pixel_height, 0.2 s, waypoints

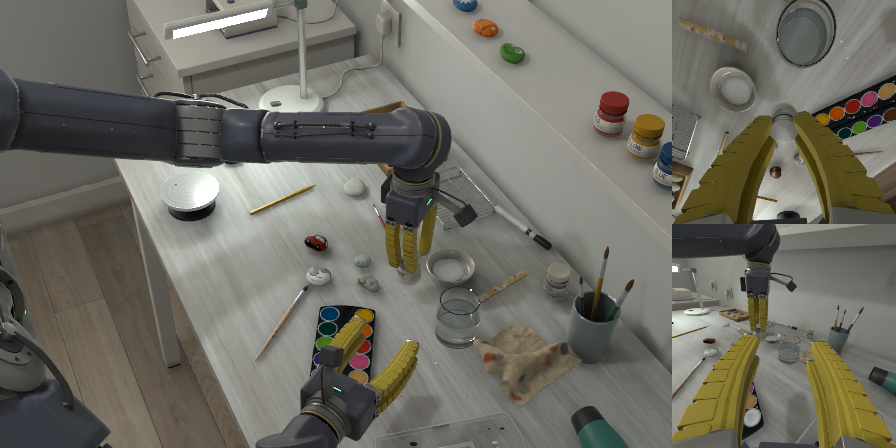R 58 1005 878, 51 3 86, 86 1 -51, 63. L 110 1067 1114, 1 100 0, -47 0 -88, 23. Camera 1168, -1 67 75, 100 1 0

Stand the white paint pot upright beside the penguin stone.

R384340163500499499501 L408274055501499499480
